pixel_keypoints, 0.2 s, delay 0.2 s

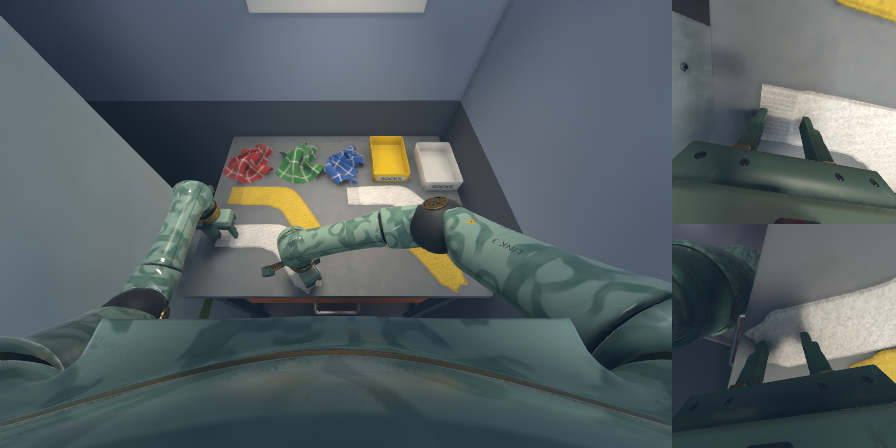R -87 154 673, 0 50 87, -57 -71 41, 46. L -361 35 741, -1 50 87, 100 0 1, 46. Base. Head 0 60. Camera 1474, 0 -50 -87

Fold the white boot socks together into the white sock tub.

R464553506475585508466563502 L374486503401515502384515502 B500500500
